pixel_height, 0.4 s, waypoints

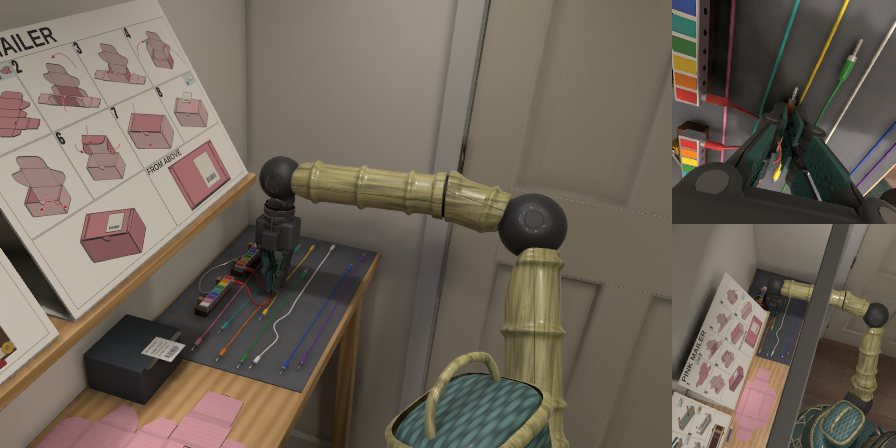R -87 742 1086, -4 99 -11, 95 0 -31, 6. Base. Camera 763, 3 48 88, 100 -6 0

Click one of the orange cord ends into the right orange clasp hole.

R276270046502472512494 B500500500
